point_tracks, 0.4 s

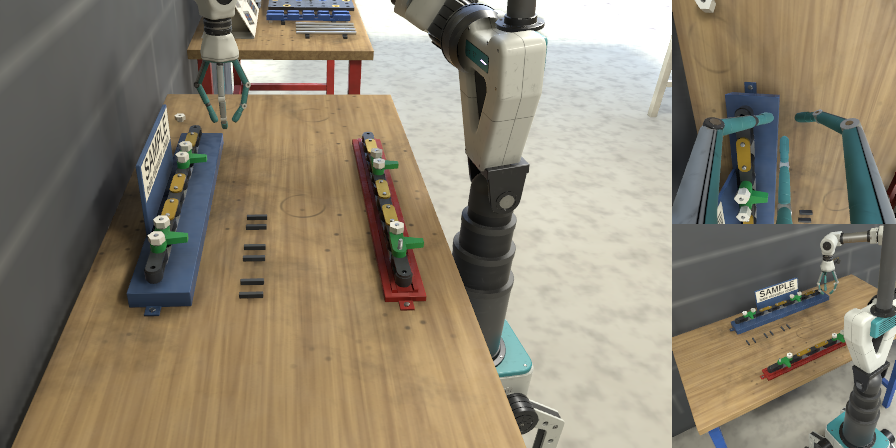R -260 -243 1479, -2 85 52, 92 22 -32, 38, tips 0 -25 199, 22 13 199, -22 13 199. Base. Camera 666, 3 -85 -53
0: (220.0, 68.6, 1.416)
1: (213.0, 116.9, 1.488)
2: (234.5, 121.1, 1.470)
3: (0.000, -0.025, 0.199)
4: (0.022, 0.013, 0.199)
5: (-0.022, 0.013, 0.199)
base: (0.000, 0.000, 0.000)

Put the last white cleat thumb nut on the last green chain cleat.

0: (194.0, 57.8, 1.493)
1: (188.7, 103.9, 1.566)
2: (208.7, 107.9, 1.547)
